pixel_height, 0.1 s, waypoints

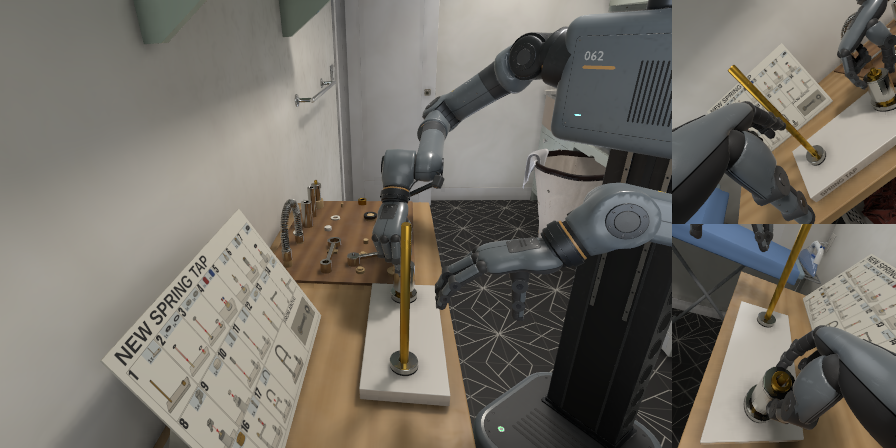R 116 459 753, 16 98 -10, -52 0 -86, 23, tips 16 19 123, 26 73 125, 6 45 64, -14 43 56. L 201 386 513, -26 97 6, 94 26 -22, 96, tips 17 13 122, 29 -106 123, 6 -107 125, -18 -107 121. Base. Camera 570, -3 42 91, 100 6 0

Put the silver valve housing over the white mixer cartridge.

R401266105501500499484t506531491i497470490m500500500r500500500 L479300184 B500500500
